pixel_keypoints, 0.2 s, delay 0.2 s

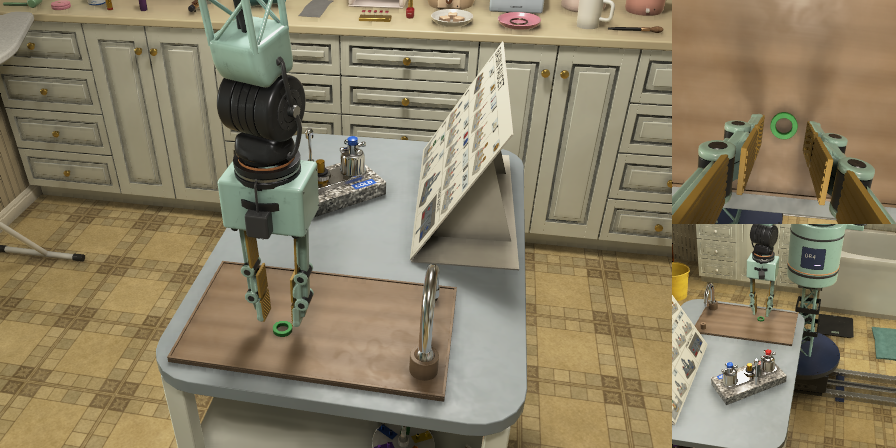R -86 126 1071, 2 83 56, 97 12 -21, 43. Base. Camera 765, -3 -83 -56

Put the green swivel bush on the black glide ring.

R439536508426624507463632507 B500500500
